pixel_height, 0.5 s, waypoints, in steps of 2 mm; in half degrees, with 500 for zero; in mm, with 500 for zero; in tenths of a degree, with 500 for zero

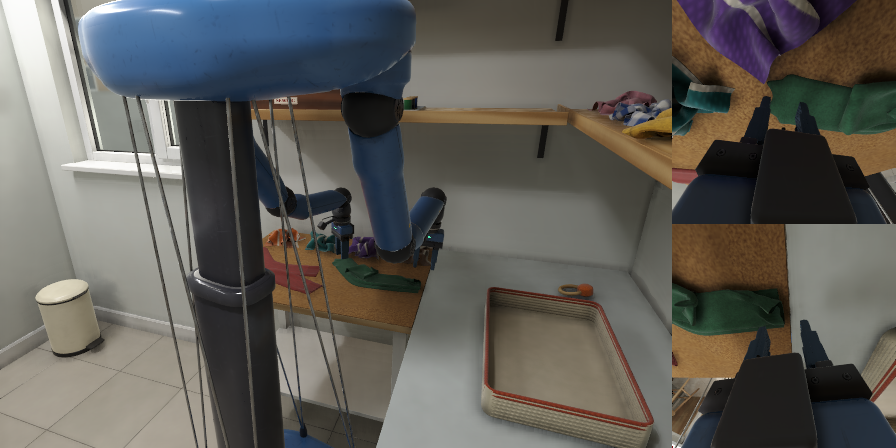R 279 588 1201, -7 100 2, 97 7 -24, 45. L 12 647 1426, 0 100 -3, 39 -3 -92, 38. Base. Camera 1460, -1 35 94, 100 2 0

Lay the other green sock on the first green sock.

R423263436 L341258395500500500500 B500500500
